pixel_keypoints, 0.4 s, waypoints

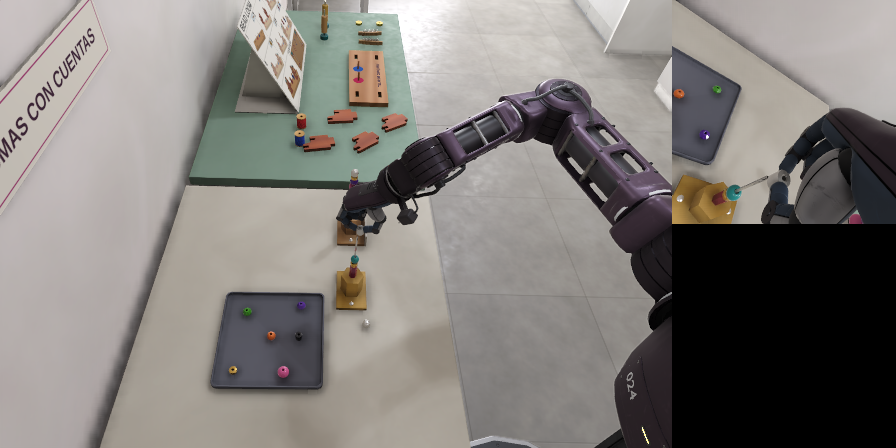R 43 12 855, 1 68 74, -95 -23 22, 4, tips 14 26 90, 15 48 91, 6 38 54, -8 35 48, -18 35 43. Base. Camera 832, 3 -67 -74

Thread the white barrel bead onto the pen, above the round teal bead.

R522441501524515501515511500t501503498i501497498m500500500r500500500l500500500
